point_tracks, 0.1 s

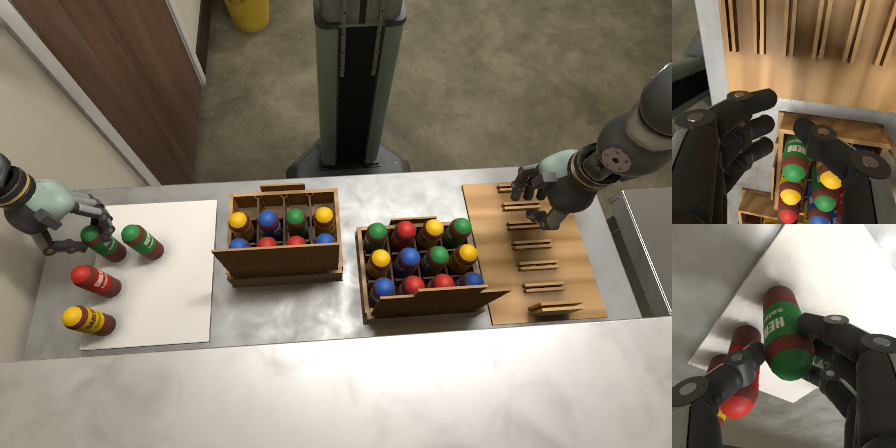R -447 23 701, 17 47 87, 66 -71 25, 34, tips 0 -23 144, 23 19 145, 0 29 147, -23 18 145. L 340 -36 670, -2 24 97, 5 97 -24, 15, tips 0 17 145, 23 -15 146, 0 -15 146, -23 -15 146. Base. Camera 769, 1 -39 -92
0: (32.6, 201.3, 0.597)
1: (76.4, 246.3, 0.695)
2: (101.0, 224.9, 0.708)
3: (0.000, -0.023, 0.144)
4: (0.023, 0.019, 0.145)
5: (0.000, 0.029, 0.147)
6: (-0.023, 0.018, 0.145)
10: (574.3, 177.4, 0.553)
11: (532.9, 211.9, 0.665)
12: (529.3, 192.8, 0.674)
13: (0.000, 0.017, 0.145)
14: (0.023, -0.015, 0.146)
15: (0.000, -0.015, 0.146)
16: (-0.023, -0.015, 0.146)
base: (0.000, 0.000, 0.000)

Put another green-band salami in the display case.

0: (28.3, 195.5, 0.585)
1: (77.0, 239.1, 0.685)
2: (95.1, 223.4, 0.694)
3: (0.000, -0.015, 0.142)
4: (0.023, 0.018, 0.145)
5: (0.000, 0.018, 0.145)
6: (-0.023, 0.017, 0.145)
10: (574.3, 177.3, 0.553)
11: (532.9, 211.9, 0.665)
12: (529.3, 192.6, 0.674)
15: (0.000, -0.016, 0.146)
